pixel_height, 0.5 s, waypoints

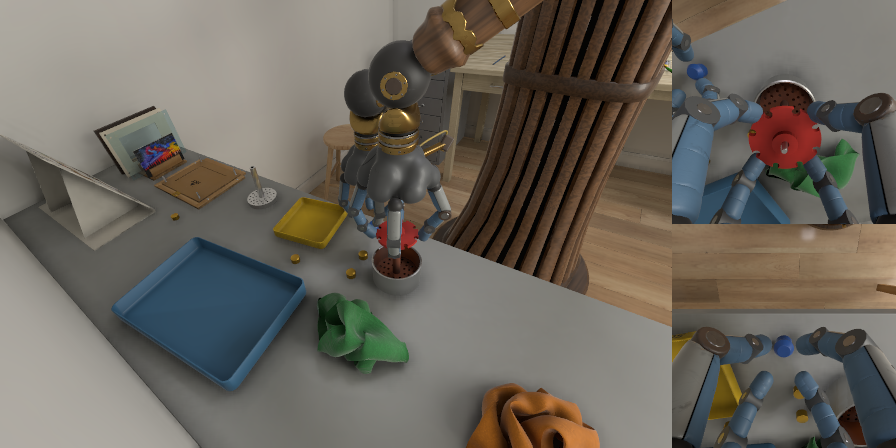R 32 502 607, 0 100 0, 15 0 -99, 44, tips 0 -32 179, 32 0 179, 0 32 178, -32 0 179. L 66 428 453, 0 100 0, 98 0 -20, 73, tips 0 47 179, 45 0 179, 0 -45 179, -46 0 179. Camera 564, -8 66 75, 99 12 0

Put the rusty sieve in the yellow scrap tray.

R372211062500500500501t500500500i500500500m500500500r500500500 L396230136500500500481t500490497i488500496m500515495r512500496
